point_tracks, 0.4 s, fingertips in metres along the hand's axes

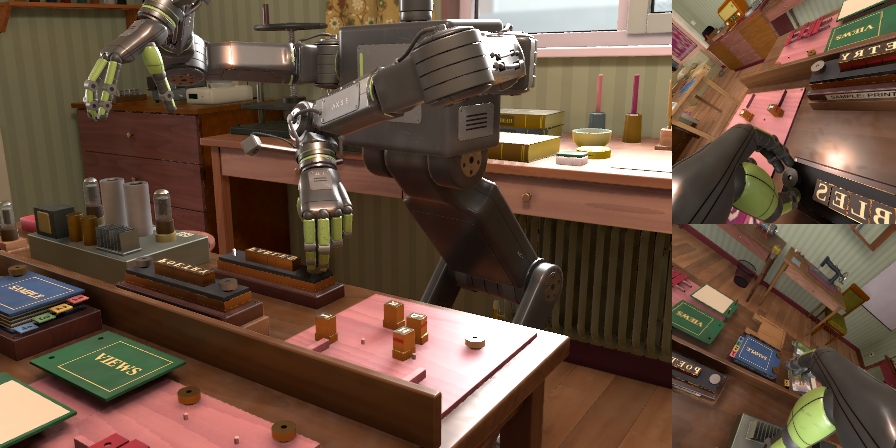R -312 -180 1065, 3 97 26, -74 20 -65, 96, tips 15 -12 123, 21 106 124, 4 106 125, -13 107 122, -28 104 102. L -31 54 1049, 3 97 26, -14 -25 96, 26, tips 15 -26 124, 24 -67 126, 6 -67 125, -10 -40 66, -21 -39 59. Base. Camera 375, -3 -97 -25
0: (127.0, 27.9, 1.034)
1: (168.8, 104.6, 1.102)
2: (99.8, 111.1, 1.027)
3 thumb: (0.015, -0.012, 0.123)
4 index: (0.021, 0.106, 0.124)
5 middle: (0.004, 0.106, 0.125)
6 ring: (-0.013, 0.107, 0.122)
7 little: (-0.028, 0.104, 0.102)
10: (311.8, 181.8, 1.018)
11: (313.0, 254.0, 1.071)
12: (316.4, 262.9, 1.027)
13 thumb: (0.015, -0.026, 0.124)
14 index: (0.024, -0.067, 0.126)
15 middle: (0.006, -0.067, 0.125)
16 ring: (-0.010, -0.040, 0.066)
17 little: (-0.021, -0.039, 0.059)
base: (0.000, 0.000, 0.000)

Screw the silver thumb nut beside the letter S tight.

0: (127.1, 28.0, 1.034)
1: (168.8, 104.8, 1.102)
2: (99.9, 111.1, 1.027)
10: (311.2, 184.1, 1.019)
11: (309.5, 256.5, 1.071)
12: (319.1, 264.7, 1.029)
13 thumb: (0.015, -0.027, 0.124)
14 index: (0.024, -0.066, 0.126)
